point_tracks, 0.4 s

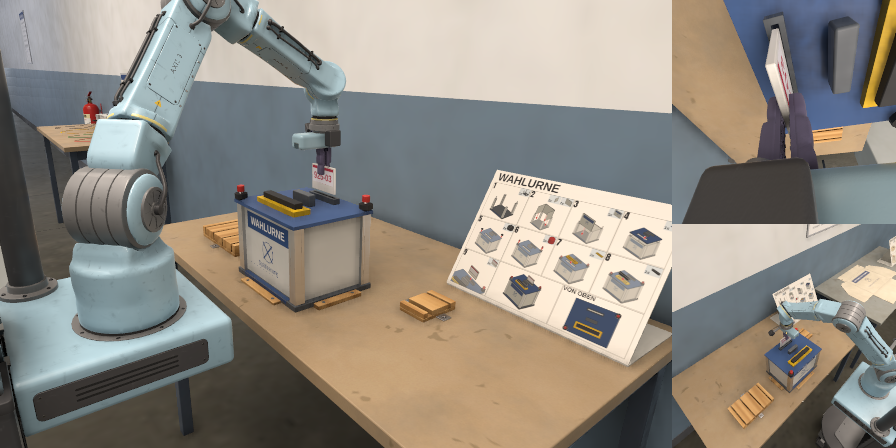R -27 -131 1148, -1 95 31, -80 18 -57, 5. Camera 1297, 1 -95 -31
0: (323.6, 116.5, 1.112)
1: (327.8, 167.4, 1.156)
2: (319.3, 168.5, 1.141)

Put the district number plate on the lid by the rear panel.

0: (323.7, 118.3, 1.113)
1: (327.1, 169.2, 1.156)
2: (320.3, 170.1, 1.145)
